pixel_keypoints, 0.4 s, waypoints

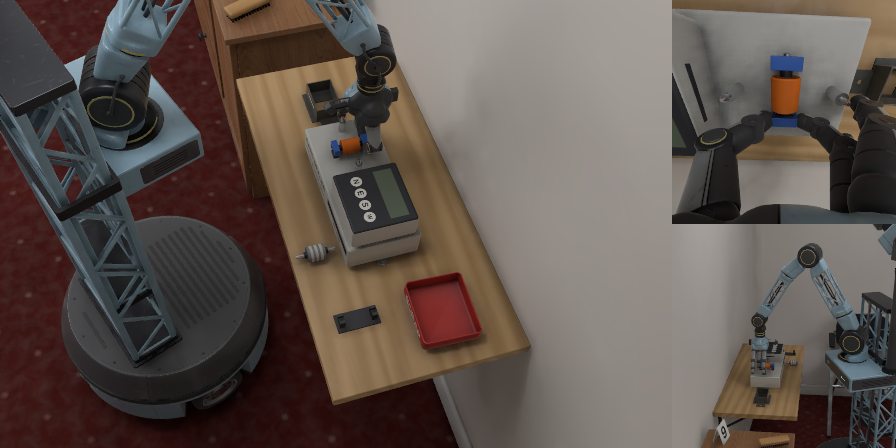R 68 -198 1702, -3 54 84, -27 -81 51, 26, tips 0 -26 174, 30 94 177, 0 24 176, -30 95 176. Camera 2230, 3 -54 -84

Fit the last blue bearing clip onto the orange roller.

R531318498530378500526363496t500530487i500500500m500455477r500500500
